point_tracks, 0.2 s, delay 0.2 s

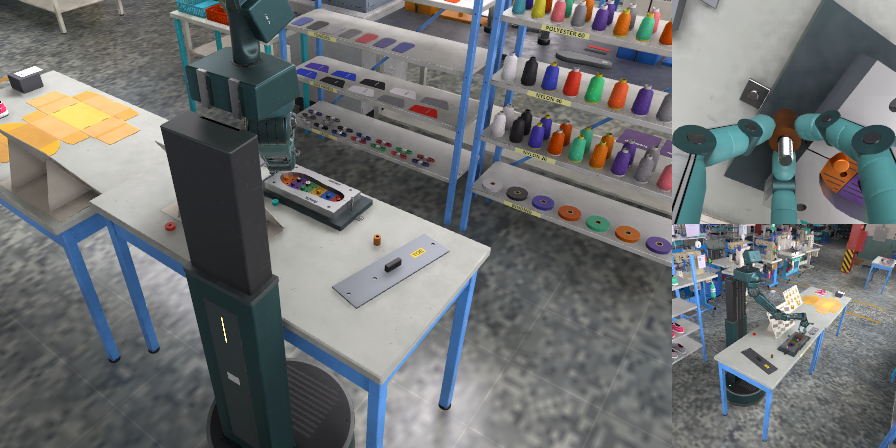R -229 -205 2112, 1 78 62, 79 37 -48, 18, tips 0 -17 152, 16 9 152, -15 9 152. Base. Camera 1204, -1 -78 -62
0: (270.9, 139.7, 2.037)
1: (269.7, 166.2, 2.121)
2: (277.3, 169.6, 2.103)
3: (0.000, -0.017, 0.152)
4: (0.016, 0.009, 0.152)
5: (-0.015, 0.009, 0.152)
base: (0.000, 0.000, 0.000)

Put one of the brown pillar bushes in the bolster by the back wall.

0: (271.1, 140.4, 2.038)
1: (271.3, 167.5, 2.119)
2: (276.0, 169.5, 2.108)
3: (0.000, -0.004, 0.147)
4: (0.000, 0.000, 0.143)
5: (0.001, -0.001, 0.143)
